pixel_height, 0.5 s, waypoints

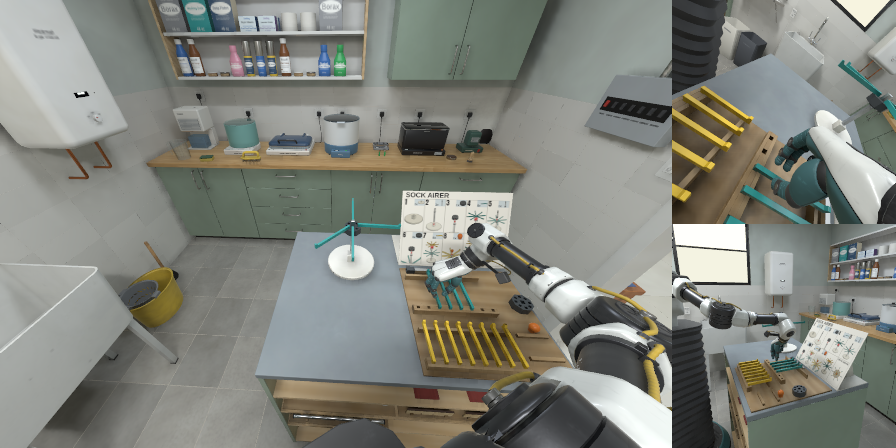R 337 622 450, -1 100 -5, -100 -1 5, 16, tips 15 31 124, 24 63 126, 6 62 125, -10 40 66, -21 39 60. Base. Camera 692, 0 60 80, 100 0 0

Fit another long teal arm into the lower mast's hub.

R437297046500500500499t500500500i500500500r500500500l500500500 B500500500
